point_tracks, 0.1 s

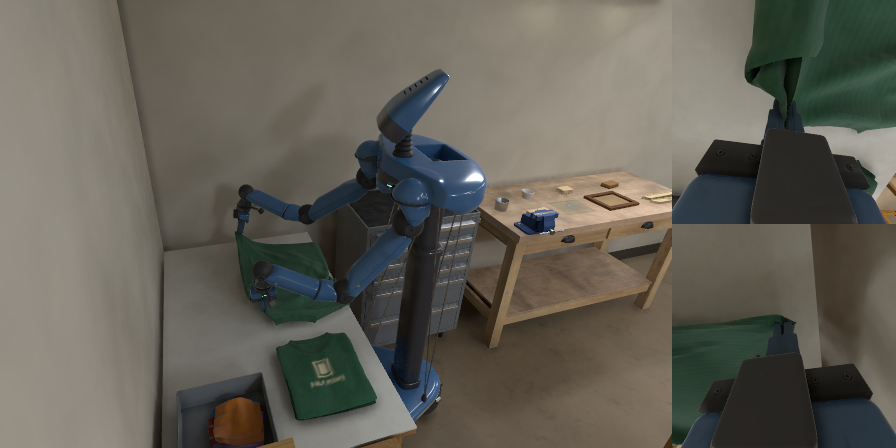R -488 31 2200, -24 83 50, -30 -56 77, 2. L -288 333 1719, -9 73 67, 95 -14 28, 7. Base. Camera 1206, 3 -88 -48
0: (242.4, 209.1, 2.139)
1: (239.5, 230.3, 2.191)
2: (239.0, 227.8, 2.208)
10: (262.1, 287.5, 1.638)
11: (266.1, 305.9, 1.722)
12: (259.5, 307.2, 1.715)
base: (0.000, 0.000, 0.000)

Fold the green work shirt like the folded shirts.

0: (242.3, 209.3, 2.139)
1: (239.4, 230.5, 2.191)
2: (238.8, 227.9, 2.209)
10: (261.9, 287.5, 1.637)
11: (265.6, 306.0, 1.722)
12: (259.7, 307.2, 1.715)
